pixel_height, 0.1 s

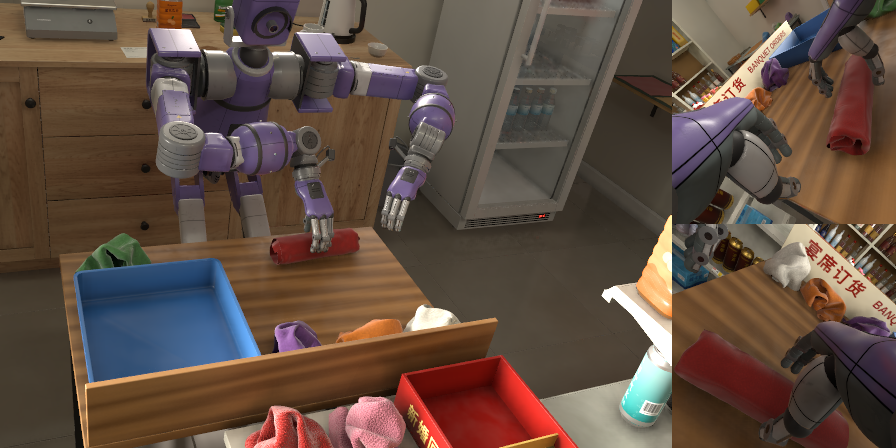R 90 878 1371, -1 100 0, 47 0 -88, 70, tips 15 5 124, 21 89 126, 4 90 125, -13 90 121. L 265 839 1423, -7 98 -16, 38 18 91, 26, tips 15 -26 124, 21 -68 125, 4 -67 125, -13 -68 122. Base. Camera 927, 8 52 85, 99 -16 0

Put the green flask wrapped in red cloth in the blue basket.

R313243030500500500501t500500500i500500500m500500500r500500500 L389221088500500500499t500500500m500500500r500500500 B500500500
